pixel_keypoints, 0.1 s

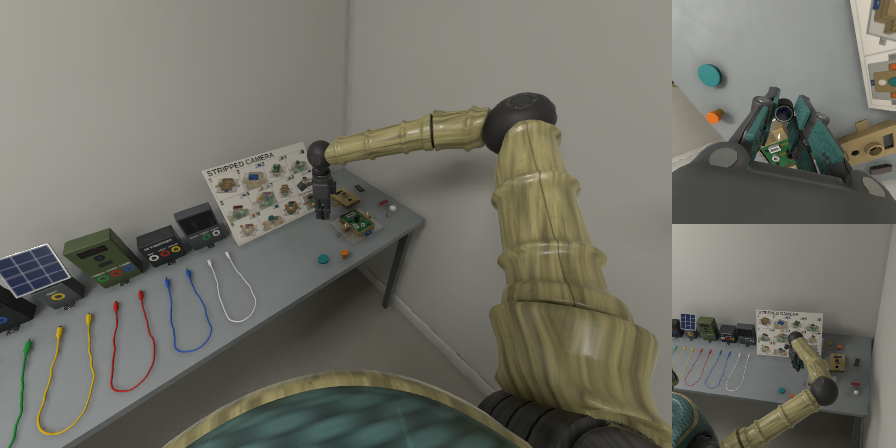R -49 -45 856, 0 74 67, 8 -67 74, 23. Base. Head -14 42. Camera 653, 0 -74 -67

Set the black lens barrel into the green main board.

R494438509495481514494474503 B500500500
